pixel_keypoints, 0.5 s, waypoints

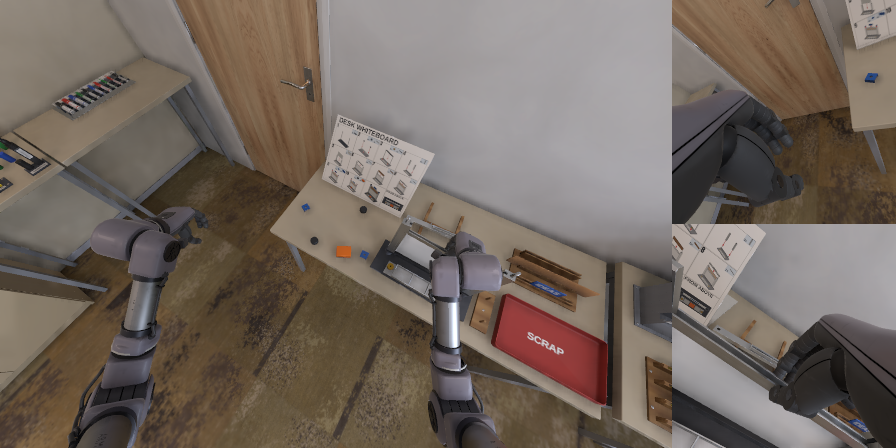R 347 87 689, 2 39 92, 52 -79 32, 5, tips 16 36 124, 21 56 125, 5 56 124, -12 43 55, -28 40 51. L -401 24 660, 0 45 89, 0 89 -45, 33, tips 15 -22 124, 23 -71 126, 5 -71 126, -11 -40 66, -27 -38 59. Base. Head 0 63. Camera 885, 0 -45 -89

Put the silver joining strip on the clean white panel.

R632522491610545494612537490t504527489i499484493m500489495r500500500l500500500 L338481499361525496366497502t500501500i500501500m500500500r500500500l500500500 B500500500
